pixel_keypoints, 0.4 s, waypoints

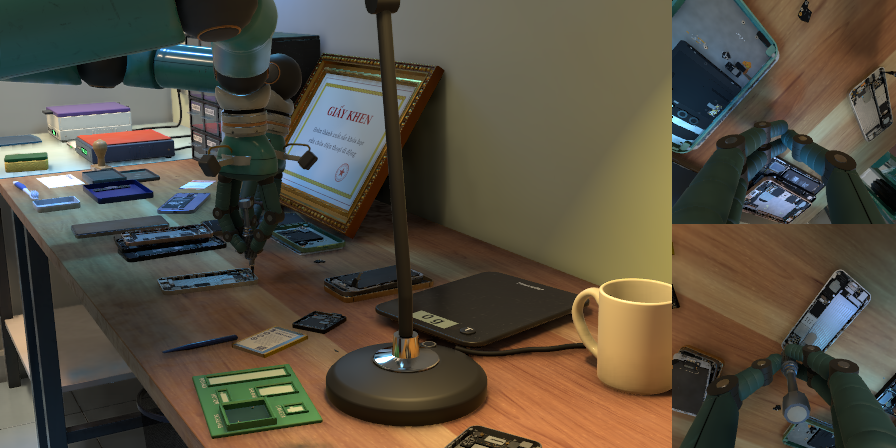R -115 23 1259, 3 97 25, -84 -11 54, 3, tips 0 -9 145, 12 9 146, -12 13 146. L -129 6 1426, -17 98 1, -34 -5 -94, 0, tips 0 6 145, 12 -4 146, -12 -3 146. Base. Camera 391, -2 -97 -25

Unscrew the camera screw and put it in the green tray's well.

R410397500421527501409525500t500514493i500495498m500482492 L429390500t500498499i500502499m500502500 B500500500
